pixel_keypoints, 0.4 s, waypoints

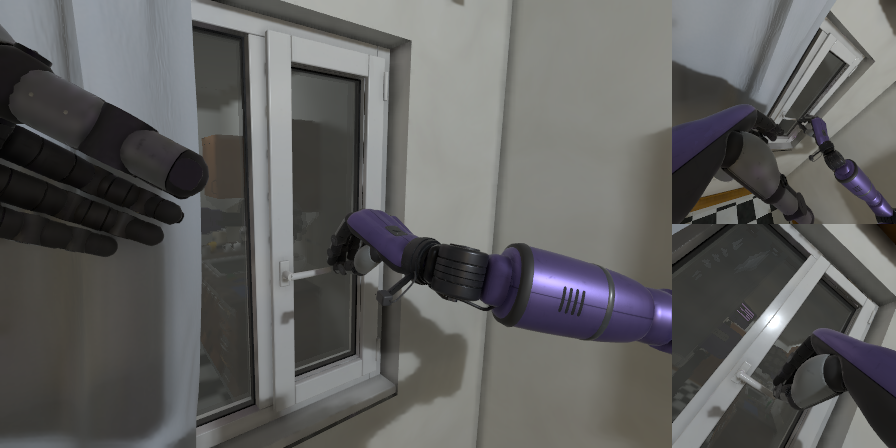R 6 94 856, -46 48 75, -33 -88 36, 0, tips 26 71 217, 36 91 220, 7 90 219, -22 92 213, -48 96 191. L -139 -33 284, 81 42 40, 44 1 -90, 168, tips 26 19 216, 37 -182 218, 7 -183 219, -22 -184 213, -49 -181 180. Camera 1741, 1 -99 -16

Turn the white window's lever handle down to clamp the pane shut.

R513531559492565553490554553t501503500i500499500m500500500r500500500l500501500 L158317501333415500332451501i500500500m500500500r500500500l500500500
